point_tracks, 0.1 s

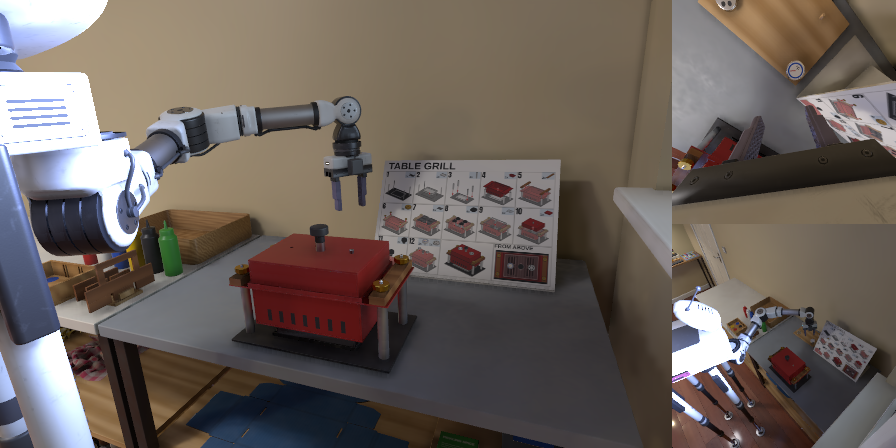R 36 -52 1047, 7 96 27, 87 -19 45, 58. Base. Camera 423, -6 -96 -28
0: (346.5, 154.0, 1.014)
1: (335.8, 204.9, 1.029)
2: (362.5, 199.8, 1.064)
base: (0.000, 0.000, 0.000)

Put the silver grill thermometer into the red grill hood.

0: (348.8, 159.8, 1.039)
1: (339.7, 209.8, 1.049)
2: (362.5, 203.7, 1.095)
